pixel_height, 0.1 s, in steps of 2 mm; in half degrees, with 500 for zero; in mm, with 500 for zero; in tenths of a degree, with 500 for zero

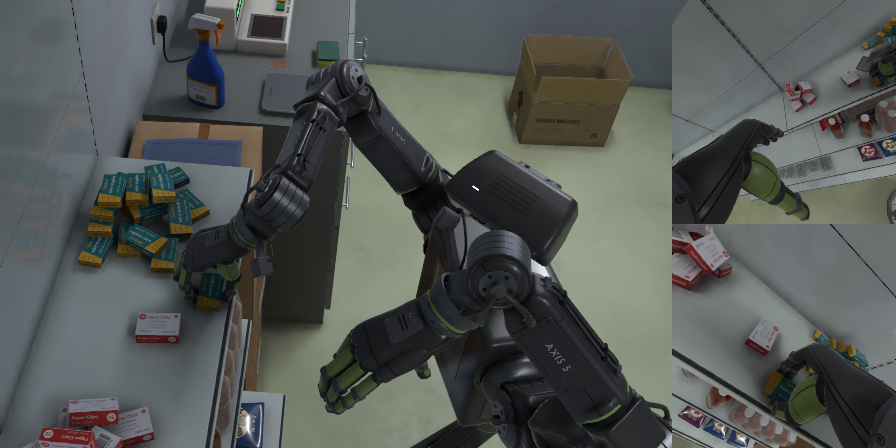R -120 1036 840, -1 100 -1, -100 -1 2, 33, tips 15 22 124, 24 70 126, 6 70 125, -10 42 56, -22 42 51. L 111 832 559, 0 100 0, 98 0 22, 96, tips 15 12 123, 21 -106 124, 4 -106 125, -13 -107 122, -28 -104 102. Base. Camera 2302, 5 72 70, 100 -8 0

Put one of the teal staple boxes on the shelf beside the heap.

R209293633500500500485t500504500i500498500m500498499r500500500l500500500 L375377735
